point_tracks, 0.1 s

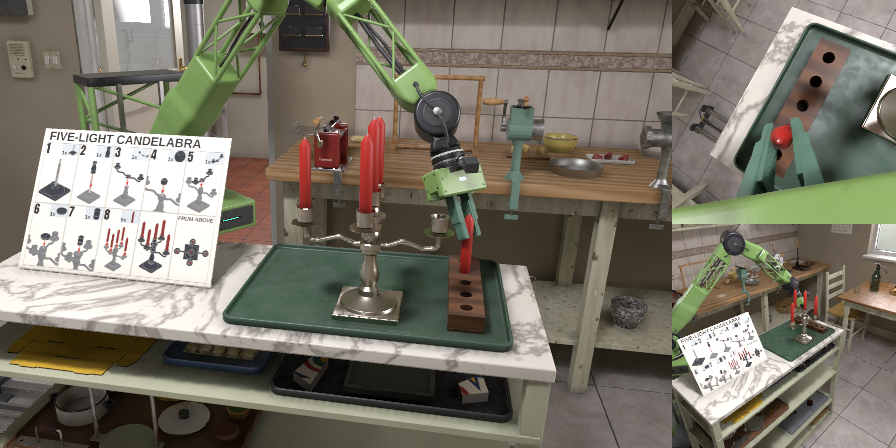R 253 30 1113, 25 96 -9, -85 17 -49, 19. Base. Camera 511, 1 -94 -34
0: (452.5, 177.6, 1.124)
1: (477.1, 236.8, 1.123)
2: (461.7, 240.7, 1.104)
base: (0.000, 0.000, 0.000)

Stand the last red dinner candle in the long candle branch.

0: (452.6, 176.9, 1.124)
1: (476.2, 236.3, 1.121)
2: (462.8, 239.7, 1.105)
